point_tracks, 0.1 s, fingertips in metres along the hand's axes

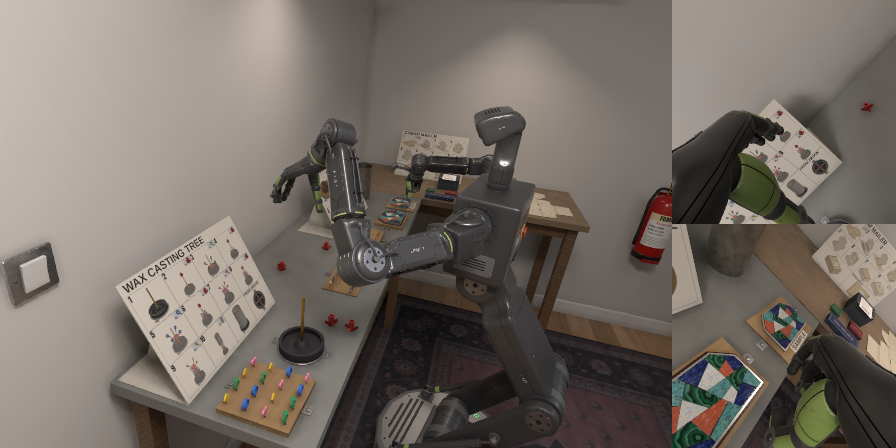R 330 -119 1875, -7 91 40, 10 -40 91, 25, tips 16 19 107, 16 75 108, 7 43 74, -10 40 66, -22 39 60. L -92 -55 1052, -8 91 40, 85 27 -45, 96, tips 15 12 123, 21 -106 124, 4 -106 125, -13 -107 122, -28 -104 102. Base. Camera 736, 7 -91 -40
0: (410.4, 172.2, 1.827)
1: (406.8, 198.9, 1.855)
2: (406.3, 195.5, 1.896)
3 thumb: (0.016, 0.019, 0.107)
4 index: (0.016, 0.075, 0.108)
5 middle: (0.007, 0.043, 0.074)
6 ring: (-0.010, 0.040, 0.066)
7 little: (-0.022, 0.039, 0.060)
10: (301.6, 156.5, 1.004)
11: (318.1, 207.5, 1.025)
12: (281.9, 196.4, 1.078)
13 thumb: (0.015, 0.012, 0.123)
14 index: (0.021, -0.106, 0.124)
15 middle: (0.004, -0.106, 0.125)
16 ring: (-0.013, -0.107, 0.122)
17 little: (-0.028, -0.104, 0.102)
base: (0.000, 0.000, 0.000)

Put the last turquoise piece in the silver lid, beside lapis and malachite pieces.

done
